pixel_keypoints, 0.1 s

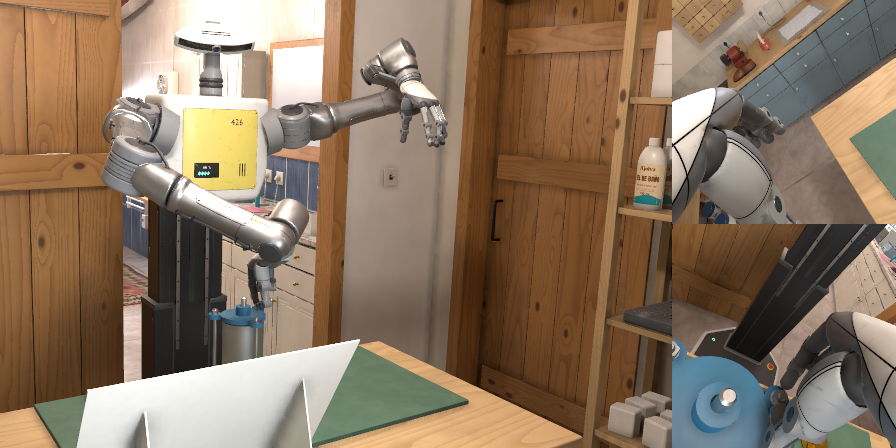R -169 180 1587, -5 99 15, -42 -16 89, 8, tips 17 34 122, 18 68 124, 7 47 80, -11 44 71. L 199 -209 1769, -4 99 16, -56 -16 81, 104, tips 9 10 133, 25 -112 135, 7 -113 135, -11 -113 131. Base. Camera 626, 4 -99 -16

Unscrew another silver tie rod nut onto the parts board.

R424541499422622496424616502t501500500i500500500m500500500r500500500 L582299500 B500500500
